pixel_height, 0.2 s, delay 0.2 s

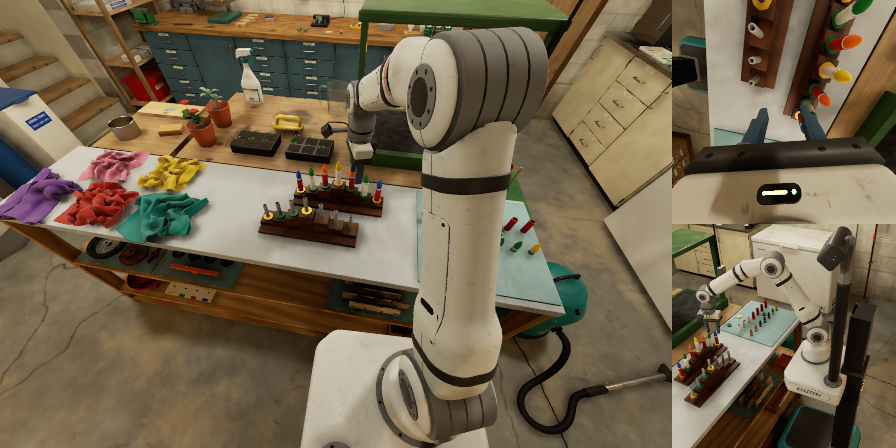R 60 492 578, -1 100 0, -16 0 99, 46. Base. Camera 707, 0 79 62, 100 0 0

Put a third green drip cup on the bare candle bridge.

R386171196500504499500 B500500500
